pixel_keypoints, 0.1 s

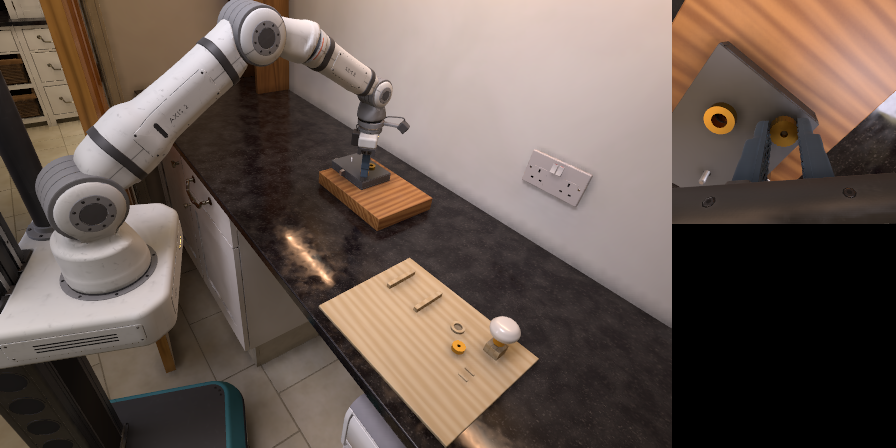R 82 -152 1110, -6 80 60, -16 58 -80, 22. Base. Camera 631, 7 -80 -60

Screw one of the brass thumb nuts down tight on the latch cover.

R533359500531415495524422505 B500500500
